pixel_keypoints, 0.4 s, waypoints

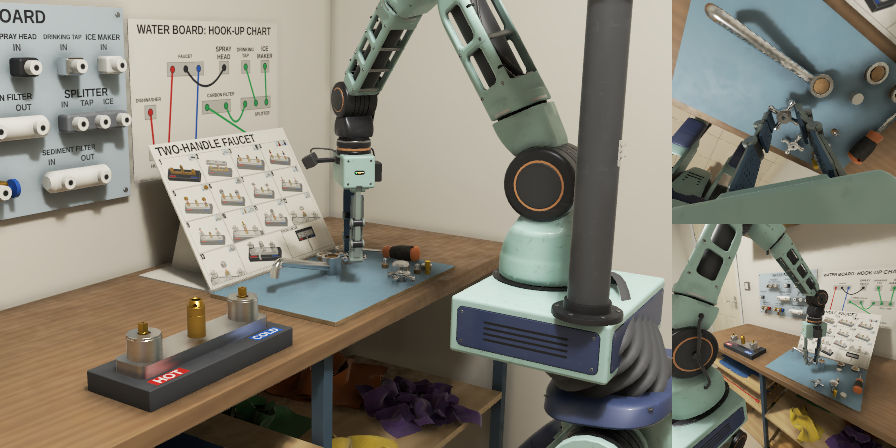R 32 45 1615, 0 98 22, -21 -22 95, 38. Base. Camera 467, 1 -98 -21

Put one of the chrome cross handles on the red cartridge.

R475436418477543421472533418 B500500500
